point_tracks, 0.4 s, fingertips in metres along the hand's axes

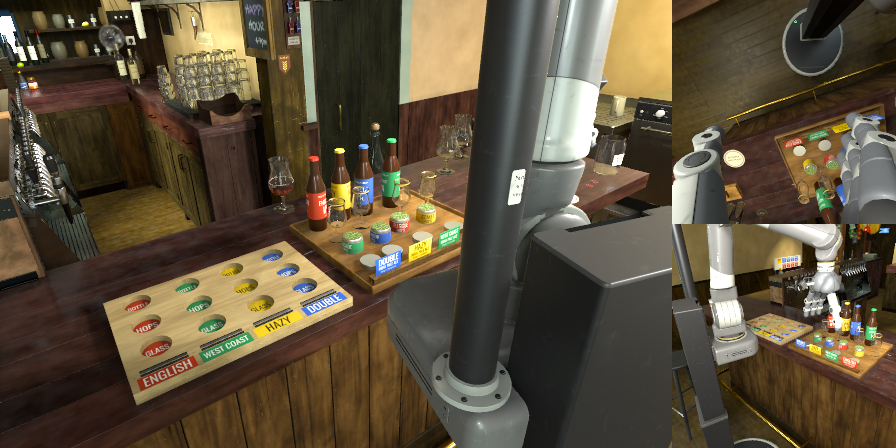R 458 -172 935, 5 89 46, -98 13 -15, 152, tips 0 -92 176, 30 90 178, 0 90 178, -30 90 178. Base. Camera 622, -4 -89 -46
0: (560.9, 83.9, 0.880)
1: (586.2, 138.0, 0.948)
2: (512.9, 146.3, 0.922)
3 thumb: (0.000, -0.092, 0.176)
4 index: (0.030, 0.090, 0.178)
5 middle: (0.000, 0.090, 0.178)
6 ring: (-0.030, 0.090, 0.178)
base: (0.000, 0.000, 0.000)

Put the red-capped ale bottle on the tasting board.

0: (509.9, 74.4, 0.881)
1: (539.9, 130.3, 0.945)
2: (463.0, 136.2, 0.926)
